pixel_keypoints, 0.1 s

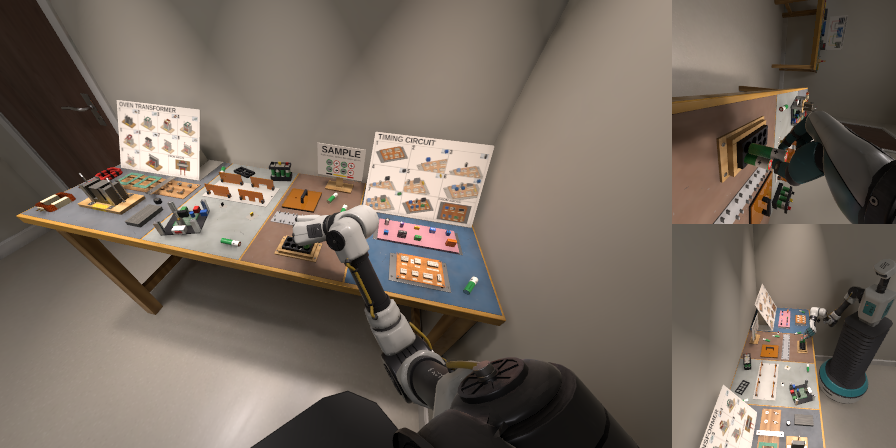R -92 32 669, -24 0 97, -95 18 -24, 7, tips 16 31 124, 16 59 126, 7 45 63, -10 43 56, -22 42 51. Base. Head -30 38. Camera 567, 4 -74 -67

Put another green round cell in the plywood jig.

R474518506471514504465517507t501507498i501492498m500500500r500500500l501499501 B500500500 E500500
